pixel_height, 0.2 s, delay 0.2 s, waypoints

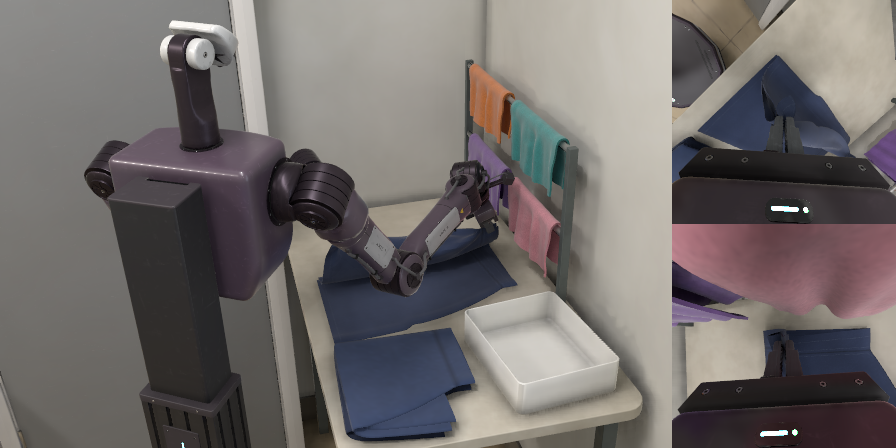R 324 974 1752, 32 88 36, 22 30 -93, 5. L -67 895 1626, 22 94 26, 53 -34 77, 3. Base. Camera 1081, -3 47 88, 100 7 0

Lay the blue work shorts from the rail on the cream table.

R491238084499500500499 L337257143498500503501 B500500500
